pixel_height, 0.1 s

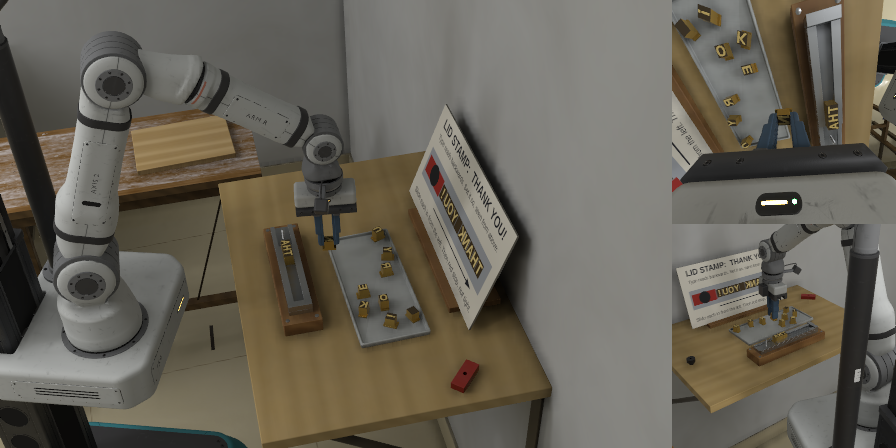R -71 1143 1322, 1 100 0, -100 1 -5, 17. Camera 1242, -3 64 77, 100 5 0

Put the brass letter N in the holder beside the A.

R299226097500490500483
